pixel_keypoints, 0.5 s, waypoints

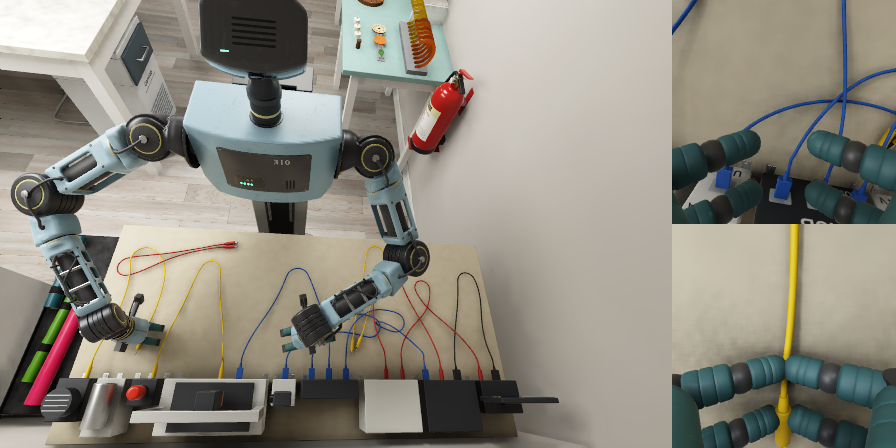R -549 320 881, -12 45 88, 99 14 7, 0, tips 19 -5 108, 19 7 108, -19 10 108, -19 -11 108. L -79 309 831, -13 45 89, 97 -14 21, 26, tips 19 21 109, 19 -21 109, -19 -21 109, -19 22 109. Base. Camera 984, 13 -45 -88

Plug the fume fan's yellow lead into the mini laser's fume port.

R281649407300659419308660419t500506496i500490493m500491494r500508495 L464640515468645515458655512t500493496i500511494m500511494r500489494 B500500500
